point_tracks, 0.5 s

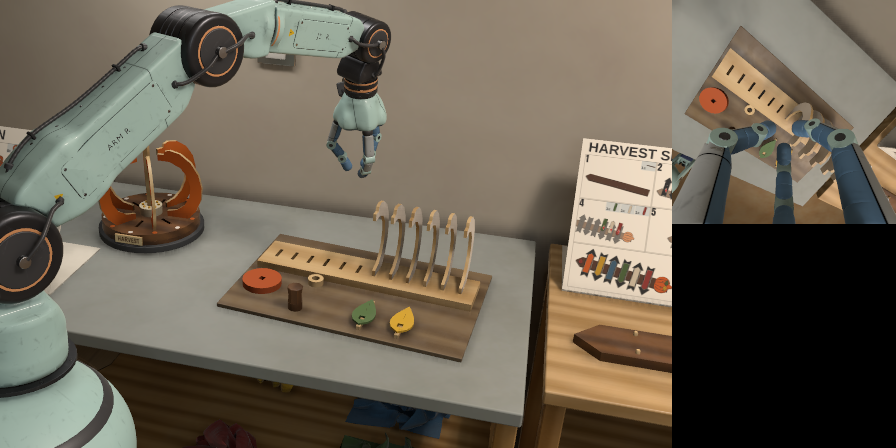R 42 -111 1528, -1 82 57, 99 11 -13, 23, tips 0 -19 146, 16 10 147, -17 10 147. Base. Camera 831, 3 -89 -45
0: (359.1, 106.0, 1.459)
1: (346.0, 162.7, 1.531)
2: (368.6, 164.9, 1.525)
3: (0.000, -0.019, 0.146)
4: (0.016, 0.010, 0.147)
5: (-0.017, 0.010, 0.147)
base: (0.000, 0.000, 0.000)

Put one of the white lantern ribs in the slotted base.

0: (383.7, 128.3, 1.452)
1: (372.1, 183.4, 1.527)
2: (394.0, 187.0, 1.515)
3: (0.000, -0.020, 0.146)
4: (0.016, 0.009, 0.147)
5: (-0.018, 0.010, 0.147)
